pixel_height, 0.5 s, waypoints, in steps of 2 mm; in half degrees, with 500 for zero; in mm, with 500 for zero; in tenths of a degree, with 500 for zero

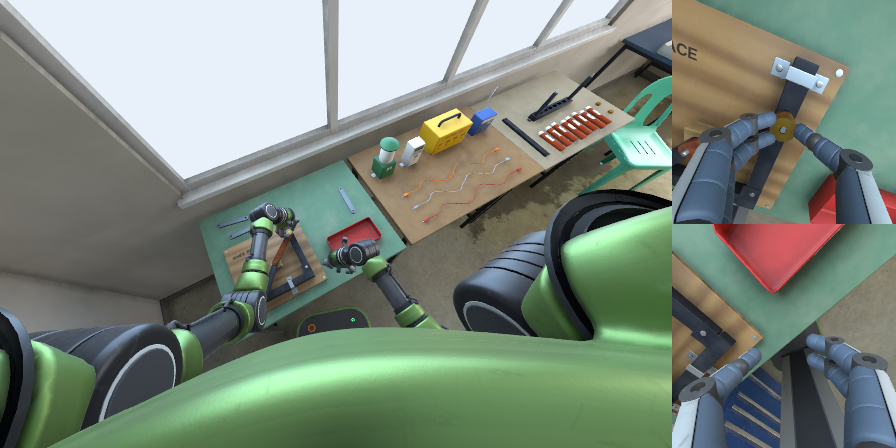R 14 877 235, 0 100 0, 99 0 -15, 49, tips 0 -34 145, 12 33 147, -12 33 147. L -213 930 417, -3 100 -4, 71 6 70, 18, tips 0 18 144, 12 -17 146, -12 -16 146. Base. Camera 1827, 0 90 44, 100 0 0

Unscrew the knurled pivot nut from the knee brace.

R339267475500500500501t500500500i500500501m500500501 L288230449501442500485t500468483i500524489m500524489 B500500500
